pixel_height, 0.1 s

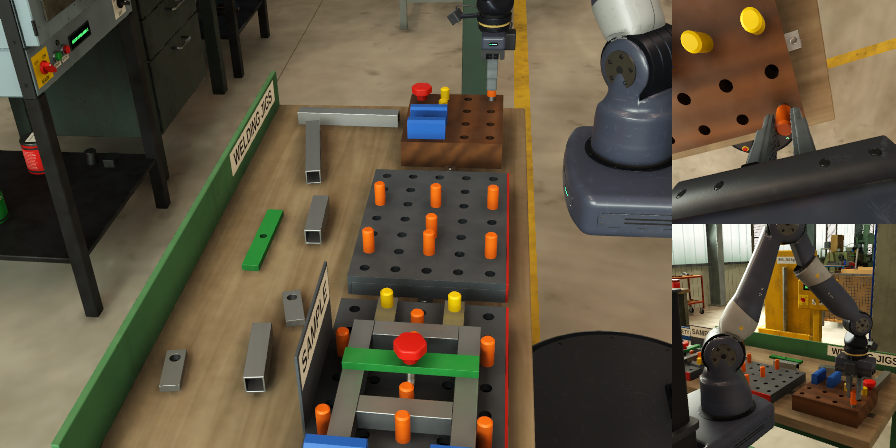R 286 745 1687, 0 100 0, 17 0 99, 18. Base. Camera 842, -3 54 84, 100 6 0

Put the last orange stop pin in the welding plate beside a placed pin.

R491072120500500500491 B500500500
